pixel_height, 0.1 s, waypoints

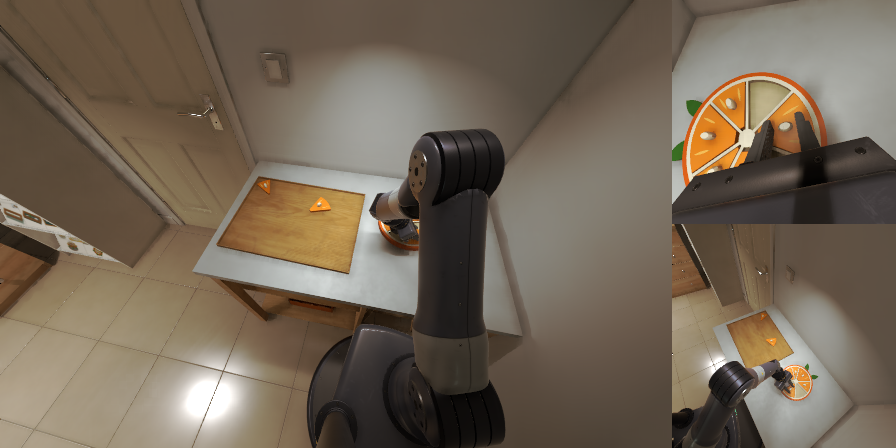R 284 663 435, 65 75 10, 15 1 -99, 33. Base. Camera 699, 0 81 58, 100 0 0

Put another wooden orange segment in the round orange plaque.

R417228058499501501501
